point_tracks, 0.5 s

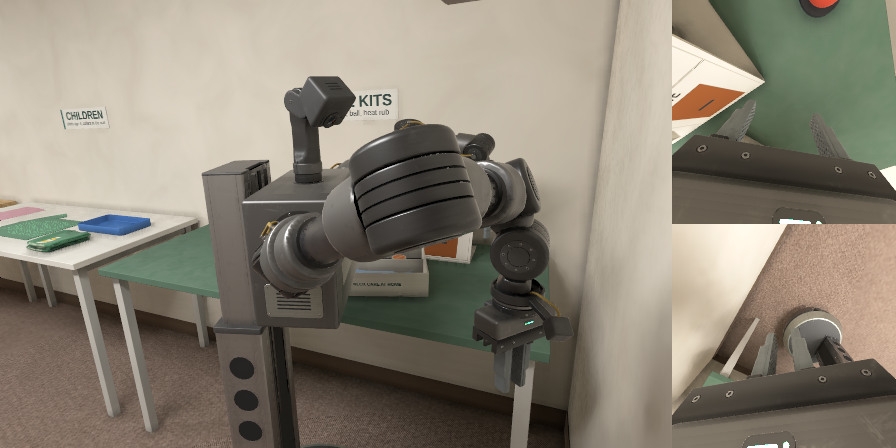R 259 231 622, 5 96 28, -91 16 -38, 20. L 485 25 1424, 5 96 28, 34 25 -91, 76. Base. Camera 594, -5 -96 -29
0: (514.8, 305.4, 0.588)
1: (519.1, 374.1, 0.630)
2: (498.8, 382.4, 0.614)
10: (479.2, 195.8, 1.390)
11: (486.9, 234.1, 1.380)
12: (468.6, 226.6, 1.467)
base: (0.000, 0.000, 0.000)

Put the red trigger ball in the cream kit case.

0: (514.3, 305.3, 0.588)
1: (518.6, 374.0, 0.629)
2: (498.4, 382.2, 0.614)
10: (478.8, 195.6, 1.390)
11: (486.7, 233.9, 1.380)
12: (468.5, 226.5, 1.467)
base: (0.080, -0.003, -0.078)
